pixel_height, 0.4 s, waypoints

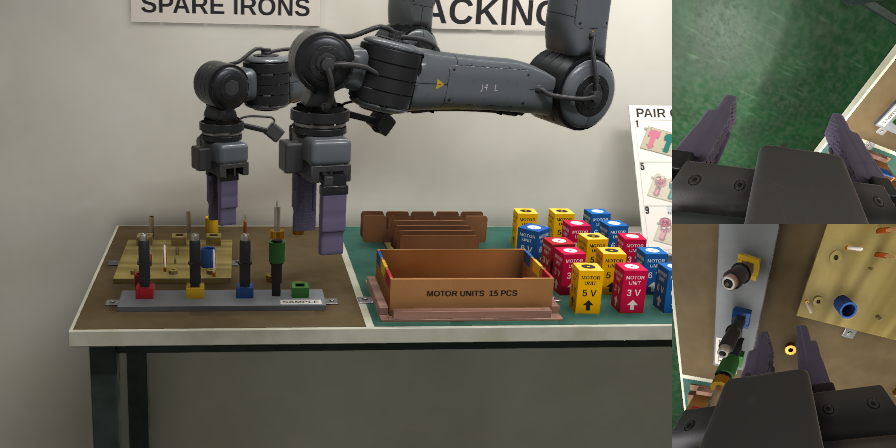R -171 402 1473, 0 100 0, -52 0 85, 26. L -14 322 1114, 0 100 0, -33 0 94, 94. Base. Camera 528, 1 27 96, 100 -3 0

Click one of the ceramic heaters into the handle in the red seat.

R210231088501500500494 L315231205 B500500500
